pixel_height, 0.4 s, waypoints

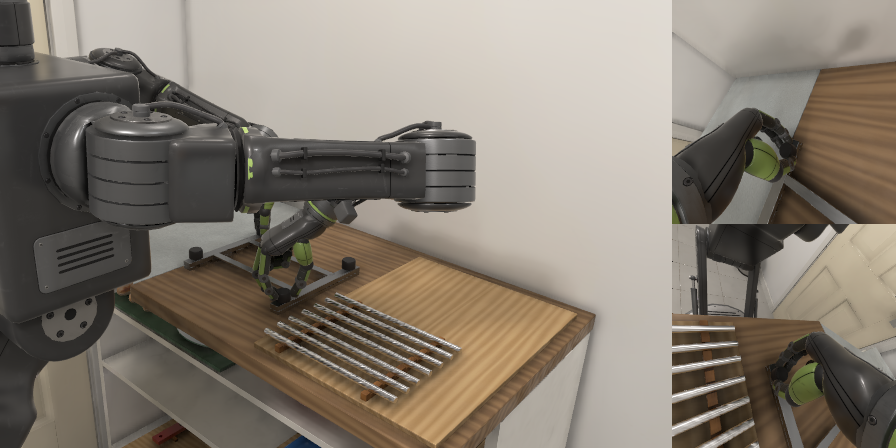R -66 490 931, 0 100 0, -100 0 -10, 18, tips 14 31 123, 24 63 125, 6 64 125, -10 40 64, -21 39 58. L -131 492 1210, -1 100 -1, 16 0 -99, 18, tips 16 -30 124, 24 -62 125, 6 -63 125, -10 -40 63, -21 -39 57. Base. Camera 524, 1 37 93, 100 -4 0

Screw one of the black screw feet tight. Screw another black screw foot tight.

R283290035501579500484t504523492i498487496m499487495r500500495l500501496 L261226033499599499485t500486496i499509497m500507497r500500495l501499497 B500500500
